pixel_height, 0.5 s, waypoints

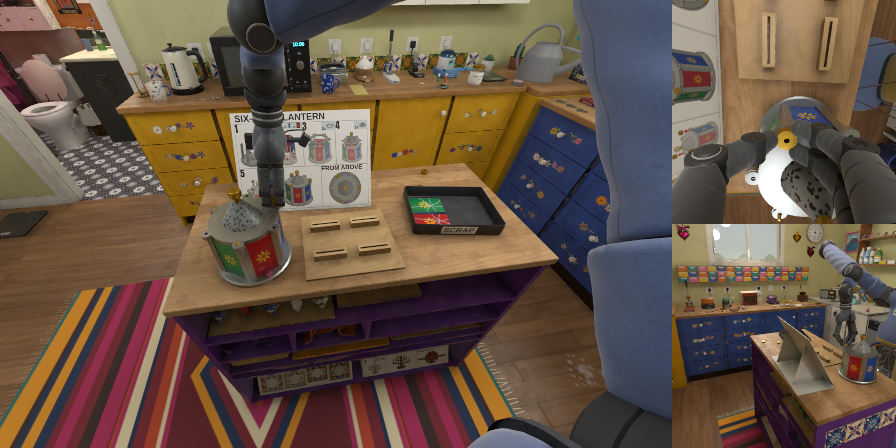R -152 387 515, -8 100 -6, 14 -4 -99, 12, tips 0 -18 176, 15 17 178, -15 17 178. Camera 554, 0 68 73, 100 0 0

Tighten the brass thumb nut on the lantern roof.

R274196166489611493488t500508498i500495498m500495498
